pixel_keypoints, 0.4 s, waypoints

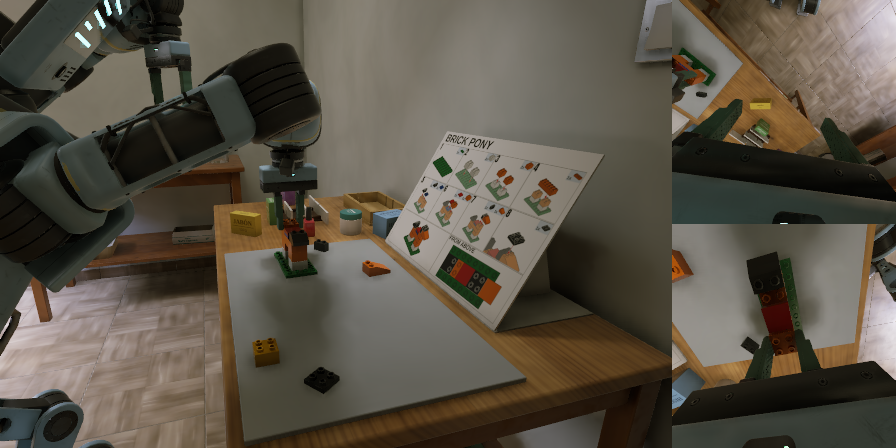R -97 -2 869, 0 95 30, -95 10 -30, 31. L -368 -276 928, 0 95 30, -77 -19 61, 110. Base. Camera 347, 0 -95 -30

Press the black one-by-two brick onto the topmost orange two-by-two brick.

R451414500468495503439500498 L330230500 B500500500
